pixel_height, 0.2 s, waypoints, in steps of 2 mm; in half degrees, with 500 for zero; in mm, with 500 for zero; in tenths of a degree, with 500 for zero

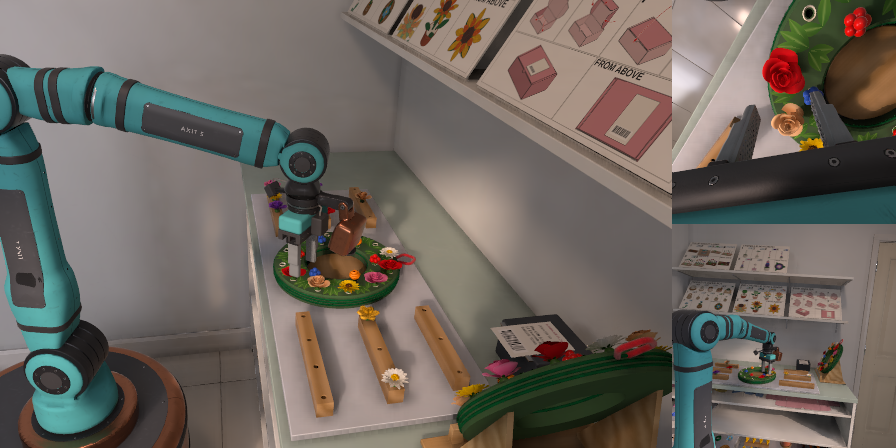R -41 568 925, 0 100 0, 45 0 89, 54. Base. Camera 1499, 2 46 89, 100 -4 0

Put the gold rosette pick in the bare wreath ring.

R324271467500490500502
